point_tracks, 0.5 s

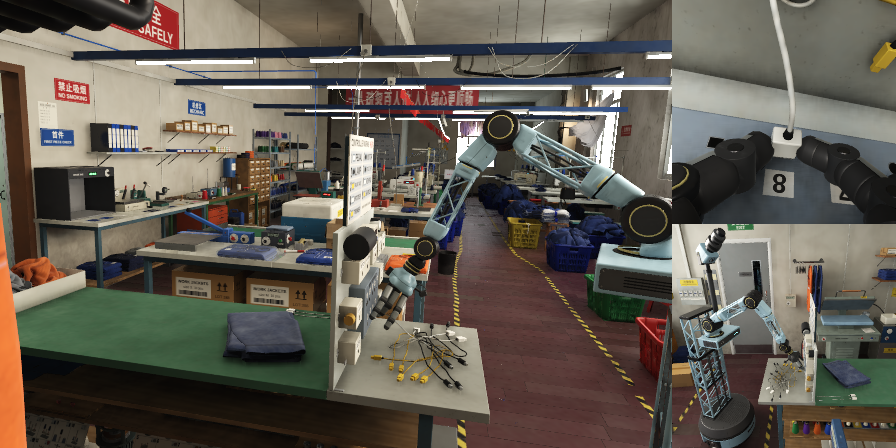R 157 306 1710, -57 80 17, -5 18 -98, 16, tips 0 -20 175, 30 94 176, 0 19 177, -30 95 176. Base. Camera 702, 3 -99 -15
0: (398.9, 282.5, 1.690)
1: (378.7, 307.0, 1.728)
2: (379.1, 310.6, 1.693)
3: (0.000, -0.020, 0.175)
4: (0.030, 0.094, 0.176)
5: (0.000, 0.019, 0.177)
6: (-0.030, 0.095, 0.176)
base: (0.000, 0.000, 0.000)

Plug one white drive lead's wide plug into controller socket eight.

0: (397.0, 282.5, 1.694)
1: (376.4, 307.5, 1.722)
2: (376.8, 309.6, 1.702)
3: (0.000, 0.001, 0.166)
4: (0.030, 0.095, 0.176)
5: (0.000, -0.012, 0.162)
